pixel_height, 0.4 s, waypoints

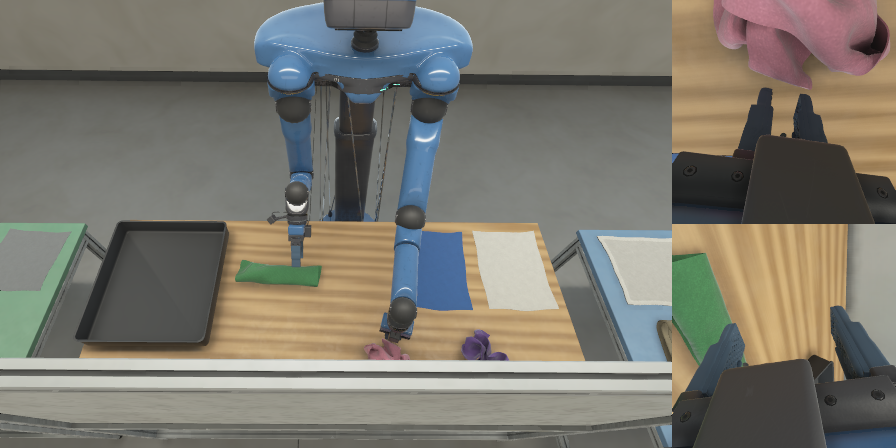R -120 1100 563, -1 71 -71, -1 -71 -71, 84. L 197 1215 339, 1 100 -3, -96 1 29, 23. Base. Camera 1278, 1 84 54, 100 -1 0

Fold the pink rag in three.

L389339041503469501500 B500500500
